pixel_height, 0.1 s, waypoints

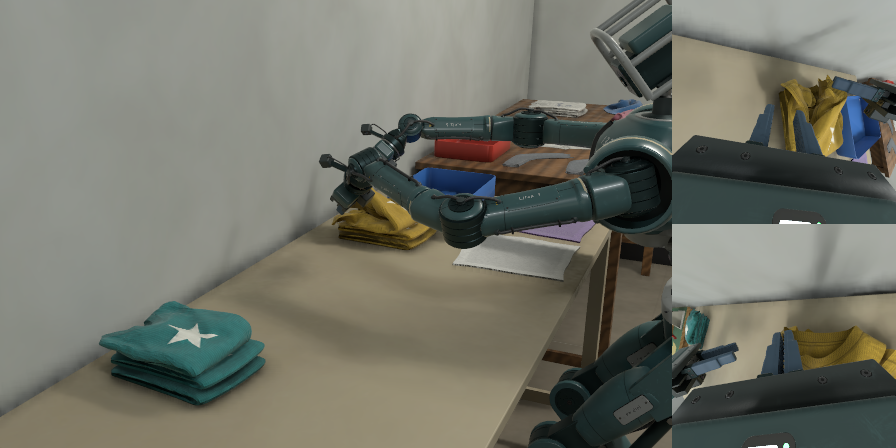R 47 544 2053, -70 62 -36, -1 49 87, 3. L 28 552 1901, -18 64 75, 66 -48 57, 28. Base. Camera 676, 0 30 95, 100 0 0

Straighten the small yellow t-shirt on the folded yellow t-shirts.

R352184131503502499498 L346203123500500500500 B500500500
